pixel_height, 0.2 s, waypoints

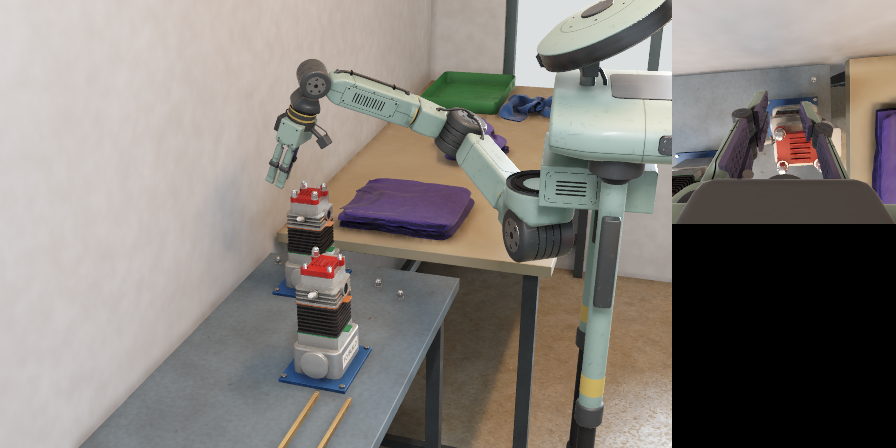R -146 711 1907, -34 93 13, 42 2 91, 36. Base. Camera 992, -1 40 92, 100 3 0

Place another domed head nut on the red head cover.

R277179250502481494500 B500500500
